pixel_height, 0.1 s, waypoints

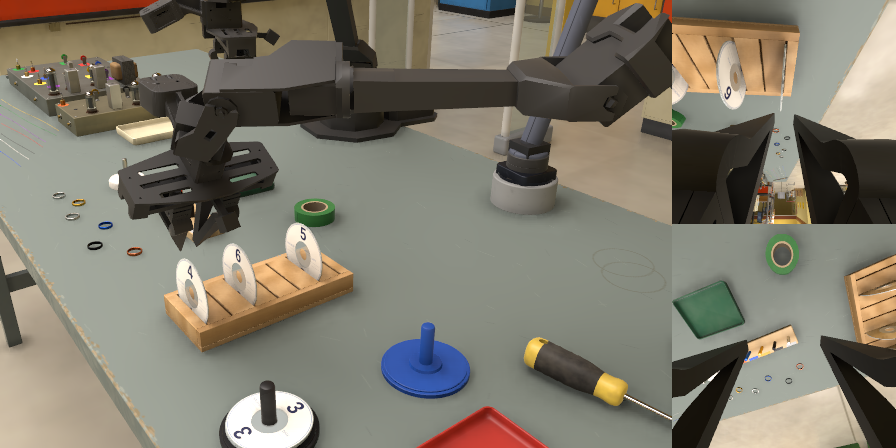R -136 256 889, -1 100 -1, 29 0 -96, 66. L -157 323 624, -32 86 39, -80 -3 -60, 17. Camera 444, 0 44 90, 100 0 0

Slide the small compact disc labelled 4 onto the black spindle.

R235102188501498500500 L186241112502501498500
